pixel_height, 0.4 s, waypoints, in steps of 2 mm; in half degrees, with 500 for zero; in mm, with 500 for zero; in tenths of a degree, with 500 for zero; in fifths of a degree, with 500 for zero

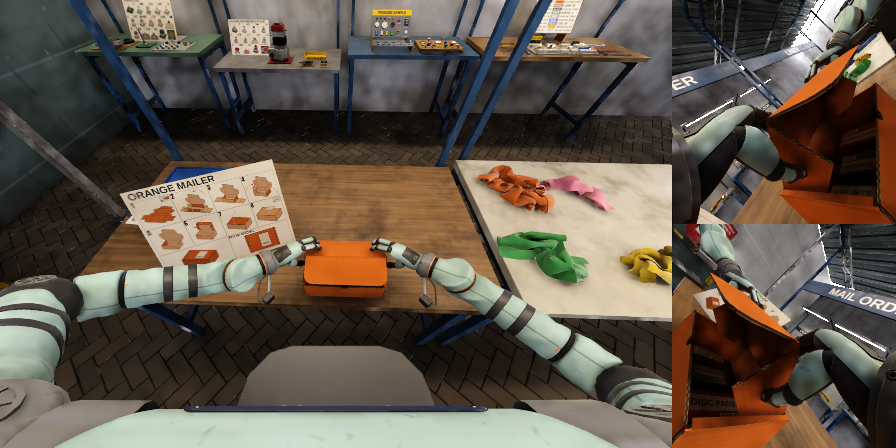R 124 558 323, -53 77 36, -60 -64 48, 47, tips 12 9 104, 17 68 105, 3 69 105. L -71 559 327, 53 77 36, -62 64 -46, 48, tips 11 -9 105, 18 -70 105, 3 -68 105. Base. Head 0 50. Camera 1497, 0 79 62, 100 0 0

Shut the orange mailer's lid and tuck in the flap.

R379257468506495493497t501502500i500497500m500499500 L310255468506505507497t500498500i500502500m500501500 B500500500
